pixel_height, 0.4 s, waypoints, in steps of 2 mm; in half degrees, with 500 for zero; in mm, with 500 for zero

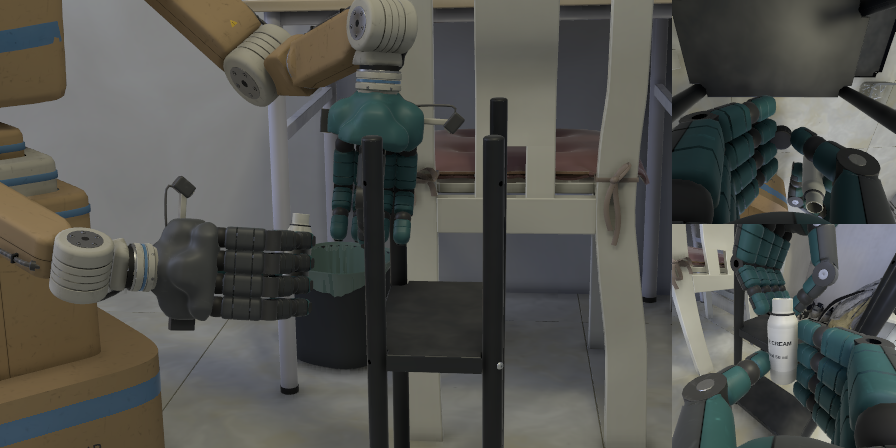R -76 429 1391, 92 17 35, 38 -18 -91, 26, tips 0 -28 180, 43 24 182, 14 24 182, -14 24 182, -43 24 182. L 33 385 1443, -9 99 -12, -9 -13 -99, 15, tips 0 21 179, 43 -20 183, 14 -20 183, -14 -20 183, -43 -20 183. Camera 862, -1 25 97, 100 3 0

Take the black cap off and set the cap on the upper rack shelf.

R287271217500500500485t500522492i500484493m500487496r500491498l500490498 L403274204513499492485t500479491i500509497m500511496r500512496l500509497
